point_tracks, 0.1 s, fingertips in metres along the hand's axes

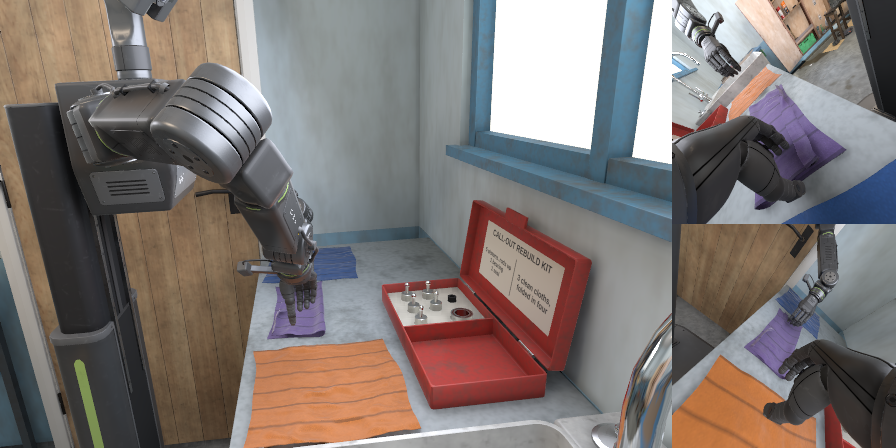R -81 170 857, 5 96 28, 0 -28 96, 40, tips 13 13 105, 18 66 105, 3 65 106, -10 66 102, -23 67 92. L -103 162 1210, 5 97 24, -6 -23 97, 44, tips 13 -11 105, 18 -68 106, 3 -68 106, -11 -68 103, -23 -70 92. Base. Camera 514, -5 -96 -28
0: (288.0, 252.5, 0.823)
1: (291.6, 318.7, 0.828)
2: (294.2, 303.9, 0.886)
3 thumb: (0.013, 0.013, 0.105)
4 index: (0.018, 0.066, 0.105)
5 middle: (0.003, 0.065, 0.106)
6 ring: (-0.010, 0.066, 0.102)
7 little: (-0.023, 0.067, 0.092)
10: (294.0, 240.0, 1.182)
11: (297.3, 278.3, 1.242)
12: (296.8, 286.8, 1.179)
13 thumb: (0.013, -0.011, 0.105)
14 index: (0.018, -0.068, 0.106)
15 middle: (0.003, -0.068, 0.106)
16 ring: (-0.011, -0.068, 0.103)
17 little: (-0.023, -0.070, 0.092)
base: (0.000, 0.000, 0.000)

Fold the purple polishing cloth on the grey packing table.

0: (288.4, 254.2, 0.801)
1: (292.0, 322.1, 0.806)
2: (294.6, 306.7, 0.864)
7 little: (-0.023, 0.068, 0.092)
10: (294.0, 242.3, 1.184)
11: (297.4, 280.3, 1.244)
12: (297.0, 289.0, 1.181)
15 middle: (0.003, -0.067, 0.105)
